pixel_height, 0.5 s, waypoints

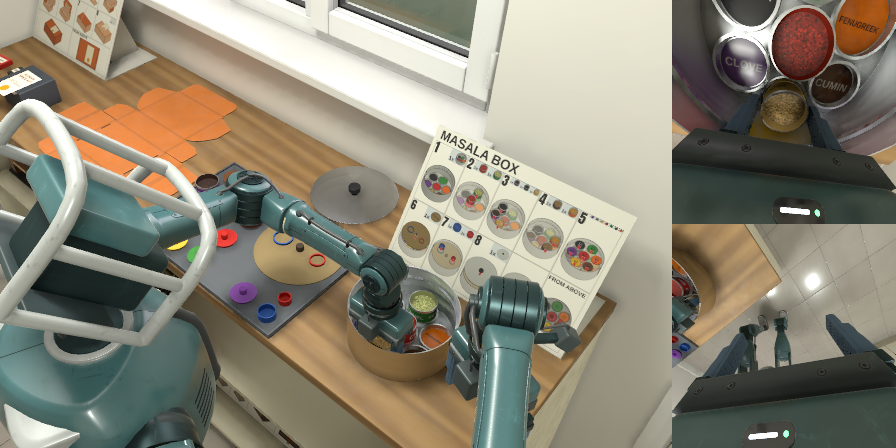R 184 745 439, 0 100 0, 43 0 -90, 110. L 79 1002 722, 0 100 -1, 74 -1 -67, 65. Base. Camera 1035, 0 69 73, 100 0 0

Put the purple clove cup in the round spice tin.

R479411290 L378337064500500500496
